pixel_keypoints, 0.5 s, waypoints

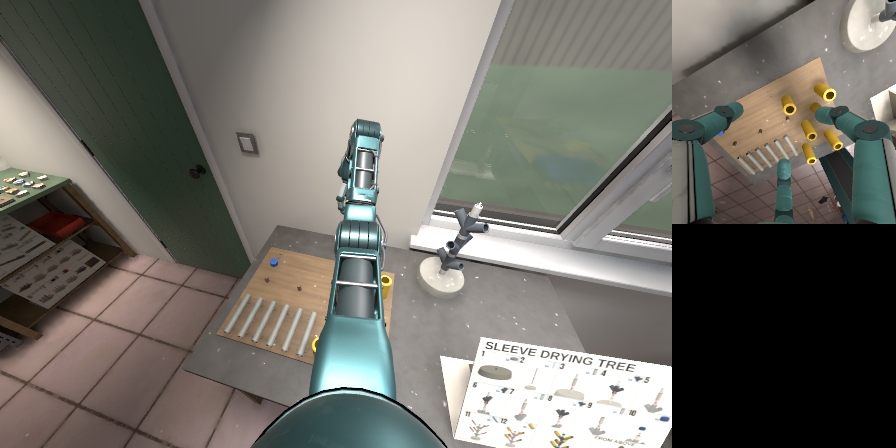R 60 -69 728, 6 79 62, 32 57 -76, 92, tips 0 -61 153, 43 25 152, -45 26 153. Base. Head 8 43. Camera 791, 0 -73 -68

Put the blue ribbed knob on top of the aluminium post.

R471428540469467521480486561t500515500i493495500m509494500 B500500500 E500500
